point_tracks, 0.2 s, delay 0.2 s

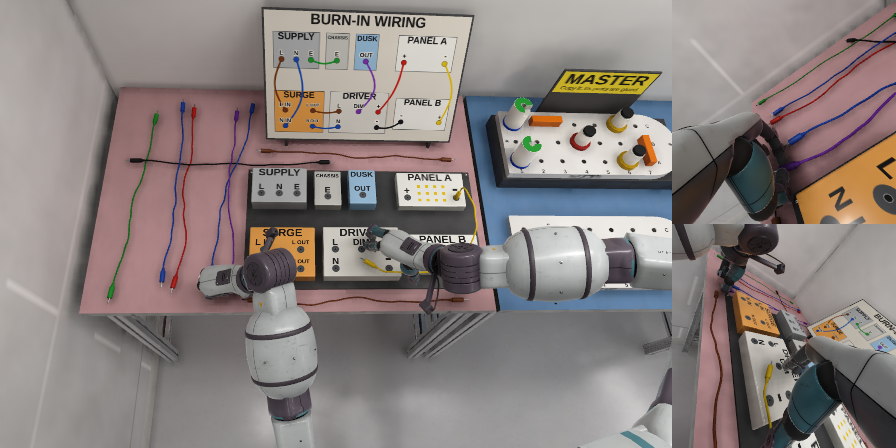R 134 84 1224, -5 26 97, -76 -64 13, 119, tips 22 -14 152, 33 124 155, 9 128 154. L -267 165 1235, -8 42 90, 100 2 8, 0, tips 24 -45 132, 31 -69 135, 9 -56 79. Base. Camera 1201, 7 -41 -91
0: (399.5, 247.6, 1.109)
1: (413.5, 277.0, 1.215)
2: (368.8, 239.4, 1.233)
3: (0.022, -0.014, 0.152)
4: (0.033, 0.124, 0.155)
5: (0.009, 0.128, 0.154)
10: (218.5, 274.6, 1.127)
11: (228.9, 290.9, 1.236)
12: (220.6, 290.9, 1.235)
13: (0.024, -0.045, 0.132)
14: (0.031, -0.069, 0.135)
15: (0.009, -0.056, 0.079)
base: (0.000, 0.000, 0.000)

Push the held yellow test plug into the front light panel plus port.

0: (404.0, 241.2, 1.077)
1: (414.7, 269.3, 1.185)
2: (375.1, 236.1, 1.201)
3: (0.022, -0.003, 0.153)
4: (0.034, 0.117, 0.155)
5: (0.009, 0.113, 0.154)
10: (218.5, 274.6, 1.128)
11: (229.0, 290.9, 1.237)
12: (220.5, 290.8, 1.235)
13: (0.024, -0.044, 0.132)
14: (0.031, -0.070, 0.135)
